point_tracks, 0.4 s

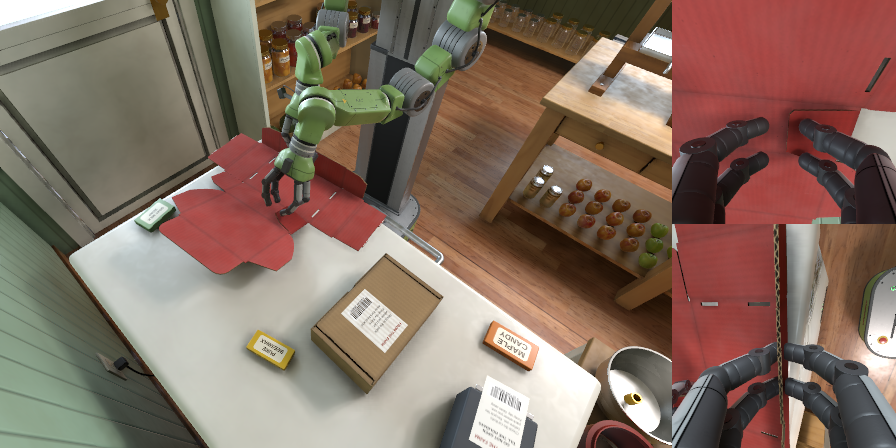R -110 -220 992, -23 76 61, 54 -43 73, 0, tips 18 -7 146, 18 5 143, -18 5 143, -18 -7 146. L -139 -49 881, -39 79 47, 81 54 -23, 26, tips 18 21 146, 18 -22 146, -18 -22 146, -18 22 146. Base. Camera 1623, 5 -59 -81
0: (303.3, 104.3, 0.919)
1: (293.7, 146.2, 0.985)
2: (298.1, 144.3, 1.000)
3: (0.018, -0.007, 0.146)
4: (0.018, 0.005, 0.143)
5: (-0.018, 0.005, 0.143)
6: (-0.018, -0.007, 0.146)
10: (295.7, 161.6, 0.824)
11: (286.9, 208.3, 0.876)
12: (272.6, 198.5, 0.887)
13: (0.018, 0.021, 0.146)
14: (0.018, -0.022, 0.146)
15: (-0.018, -0.022, 0.146)
16: (-0.018, 0.022, 0.146)
base: (0.000, 0.000, 0.000)

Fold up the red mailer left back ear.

0: (302.9, 105.0, 0.920)
1: (293.6, 146.8, 0.986)
2: (297.9, 144.9, 1.001)
3: (0.018, 0.025, 0.125)
4: (0.018, -0.036, 0.109)
5: (-0.018, -0.036, 0.109)
6: (-0.018, 0.032, 0.116)
10: (297.0, 159.6, 0.762)
11: (299.9, 205.6, 0.838)
12: (284.4, 196.3, 0.852)
13: (0.018, 0.022, 0.146)
14: (0.018, -0.021, 0.146)
16: (-0.018, 0.021, 0.146)
